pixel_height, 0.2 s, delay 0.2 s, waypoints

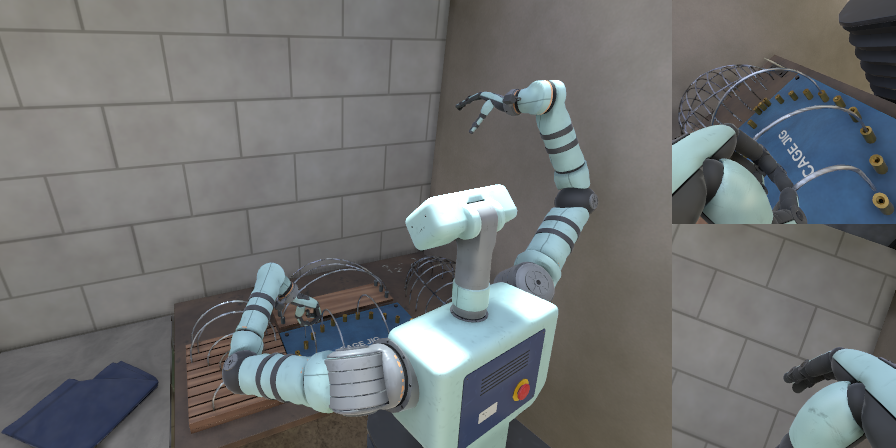R 363 140 1058, -62 70 35, -17 -55 82, 81, tips 13 -10 103, 18 89 104, 3 90 105. L -80 725 891, 6 99 -11, -94 2 -35, 0, tips 15 -33 90, 16 -43 91, 6 -37 53. Base. Camera 827, 0 40 92, 100 0 0

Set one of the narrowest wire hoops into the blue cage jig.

R465117687501500499500 L309327093500500500501t503482488i504516487m500501501 B500499500
